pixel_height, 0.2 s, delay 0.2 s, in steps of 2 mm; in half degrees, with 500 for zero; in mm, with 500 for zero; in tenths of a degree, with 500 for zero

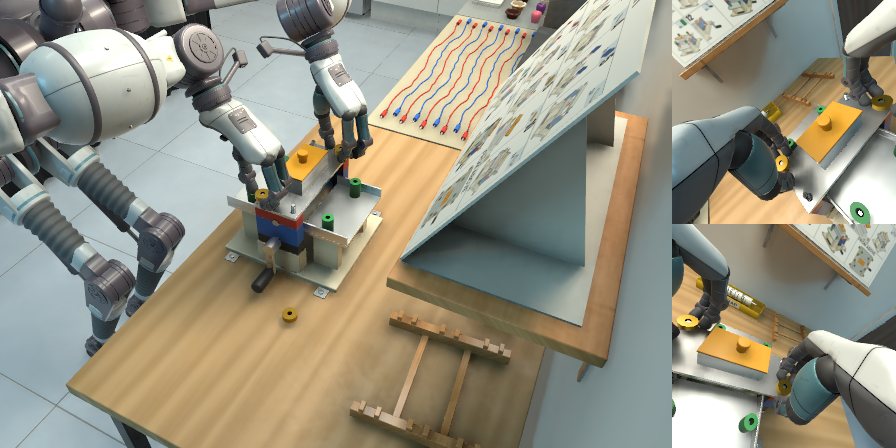R -127 632 759, 0 100 -1, 75 0 -67, 26, tips 22 36 152, 34 83 153, 8 82 153. L 11 633 898, -2 100 1, -70 -2 72, 27, tips 21 -35 153, 34 -82 154, 9 -84 154. Base. Camera 1607, 1 68 73, 100 -1 0

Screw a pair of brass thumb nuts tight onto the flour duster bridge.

R260190488501422498499t500502501i500504501m500497502 L338145488501408499499t501497501i500497501m500499500 B500500500
